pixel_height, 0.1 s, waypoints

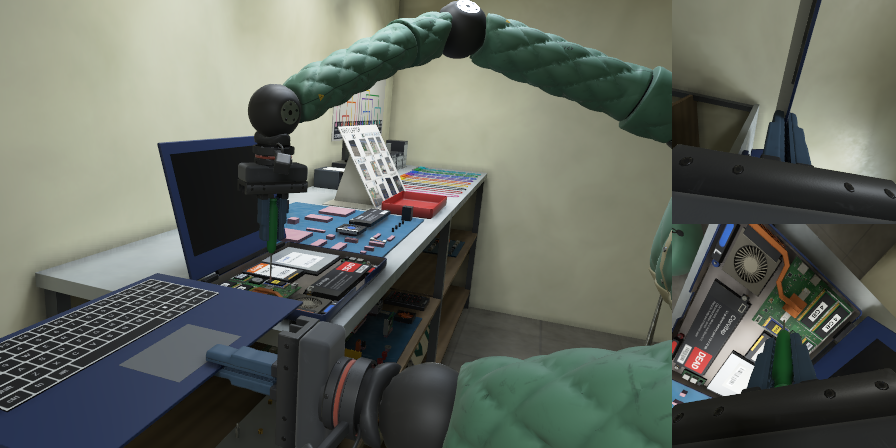R -100 228 863, 0 100 0, -87 0 -49, 17. L -99 254 456, -93 0 37, 0 -100 0, 3. Base. Camera 343, 1 23 97, 100 -6 0

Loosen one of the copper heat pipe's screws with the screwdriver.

R270233112500585500483 L221359089500500501497 B500500500
